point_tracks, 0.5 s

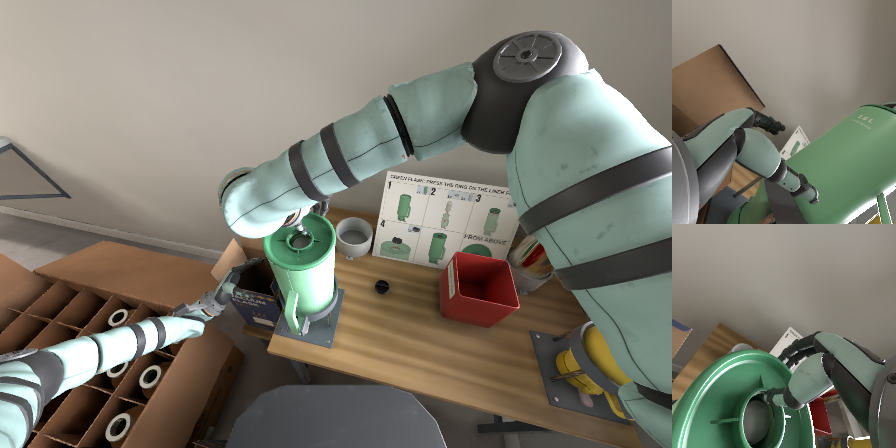R -51 -7 502, 8 55 83, 53 -73 43, 39, tips 11 13 104, 19 64 105, 3 64 105. L -205 133 617, 95 -17 -26, -3 78 -62, 81, tips 13 11 103, 17 -85 105, 3 -90 105. Base. Head 0 45. Camera 736, 0 -66 -75
0: (298.5, 178.9, 0.403)
1: (302.1, 230.3, 0.490)
2: (318.4, 209.6, 0.515)
3: (0.011, 0.013, 0.104)
4: (0.019, 0.064, 0.105)
5: (0.003, 0.064, 0.105)
10: (215.2, 280.8, 0.649)
11: (249.0, 294.8, 0.586)
12: (258.6, 258.4, 0.648)
13: (0.013, 0.011, 0.103)
14: (0.017, -0.085, 0.105)
15: (0.003, -0.090, 0.105)
base: (0.000, 0.000, 0.000)
head: (0.001, 0.786)

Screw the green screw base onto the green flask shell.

0: (299.5, 178.3, 0.404)
1: (305.3, 227.1, 0.494)
2: (317.7, 211.7, 0.513)
3: (0.019, 0.052, 0.089)
4: (0.017, 0.038, 0.096)
5: (0.003, 0.048, 0.100)
10: (215.5, 280.6, 0.649)
11: (249.5, 294.7, 0.586)
12: (258.9, 258.2, 0.649)
13: (0.013, 0.010, 0.103)
14: (0.018, -0.089, 0.104)
15: (0.003, -0.091, 0.105)
